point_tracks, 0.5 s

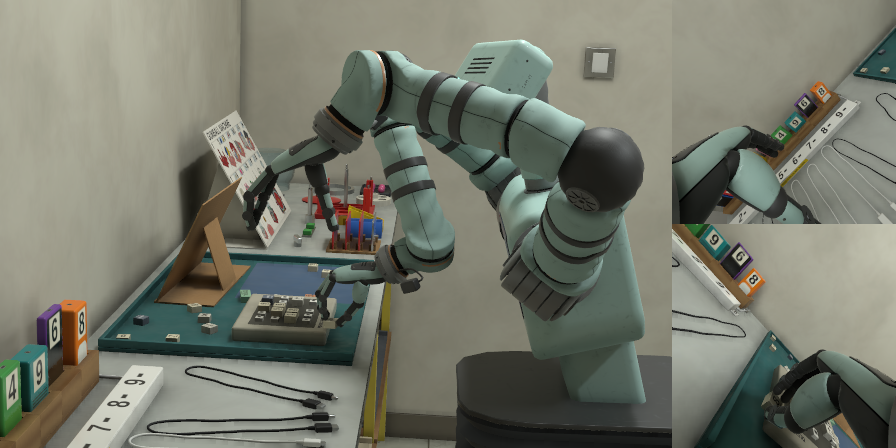R -4 151 1828, -35 89 30, -91 -40 10, 14, tips 13 26 105, 17 52 105, 3 53 105. L -53 -3 1386, -3 98 22, 100 5 -8, 81, tips 13 10 103, 18 -89 104, 3 -90 105. Base. Camera 616, 3 -98 -22
0: (359.3, 251.1, 1.792)
1: (342.3, 319.9, 1.827)
2: (323.4, 311.5, 1.830)
3: (0.013, 0.026, 0.105)
4: (0.017, 0.052, 0.105)
5: (0.003, 0.053, 0.105)
10: (293.8, 124.5, 1.360)
11: (332.3, 222.8, 1.382)
12: (251.5, 219.1, 1.390)
13: (0.013, 0.010, 0.103)
14: (0.018, -0.089, 0.104)
15: (0.003, -0.090, 0.105)
base: (0.000, 0.000, 0.000)

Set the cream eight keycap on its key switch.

0: (304.8, 242.4, 1.829)
1: (293.6, 305.4, 1.881)
2: (287.7, 298.6, 1.894)
3: (0.013, 0.029, 0.104)
4: (0.018, 0.051, 0.105)
5: (0.003, 0.052, 0.105)
10: (293.0, 125.0, 1.359)
11: (331.6, 223.3, 1.382)
12: (250.8, 219.7, 1.389)
